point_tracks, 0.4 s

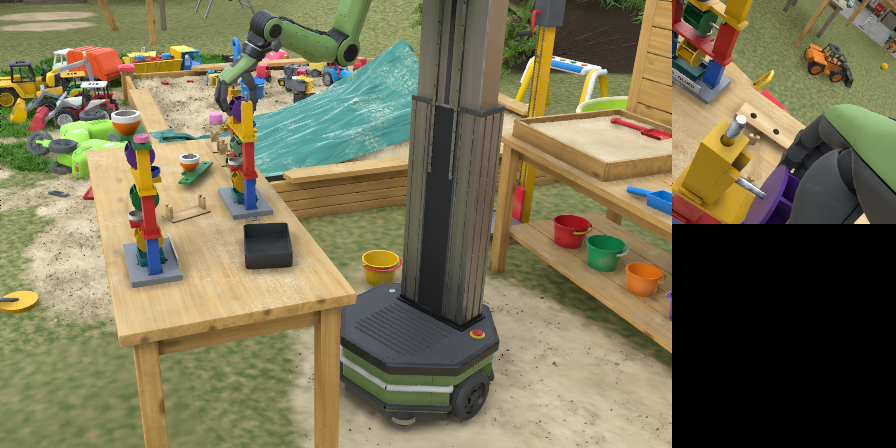R -253 -302 1853, 8 89 44, -92 23 -30, 47, tips 15 11 125, 21 74 126, 4 72 125, -13 76 122. Base. Camera 776, 1 -91 -42
0: (231.8, 62.0, 1.800)
1: (250.6, 105.3, 1.863)
2: (225.8, 109.9, 1.843)
3: (0.015, 0.011, 0.125)
4: (0.021, 0.074, 0.126)
5: (0.004, 0.072, 0.125)
6: (-0.013, 0.076, 0.122)
base: (0.000, 0.000, 0.000)

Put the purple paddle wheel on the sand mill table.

0: (232.1, 62.0, 1.800)
1: (246.6, 106.0, 1.860)
2: (230.4, 109.1, 1.847)
3: (0.016, 0.032, 0.122)
4: (0.021, 0.063, 0.124)
5: (0.004, 0.067, 0.124)
6: (-0.013, 0.073, 0.122)
